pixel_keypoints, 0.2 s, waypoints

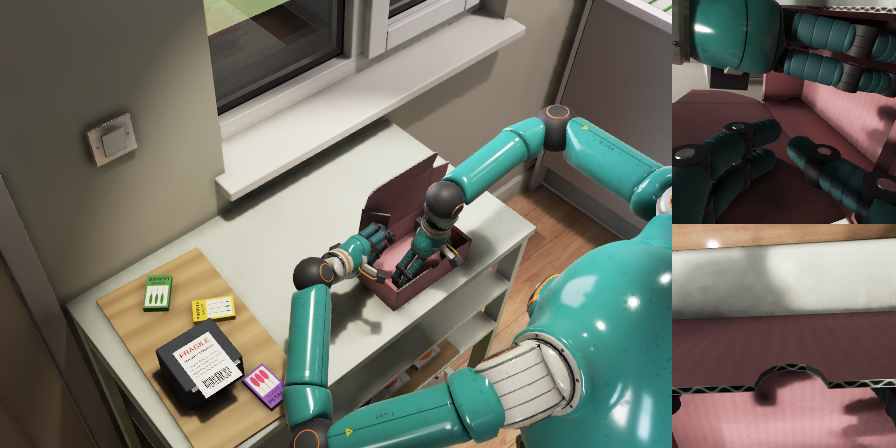R 182 97 1555, -9 61 79, -75 47 -45, 121, tips 0 -71 145, 12 70 146, -12 65 147. L 95 38 1474, 58 -24 78, -29 83 47, 5, tips 0 11 145, 12 -10 147, -12 -13 148. Base. Camera 1242, 2 -66 -75

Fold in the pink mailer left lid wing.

R594524508604550505563595511t500503501i500497501m500501499 L514570484546557486551538485t500500500i500500500m500499501 B500500500
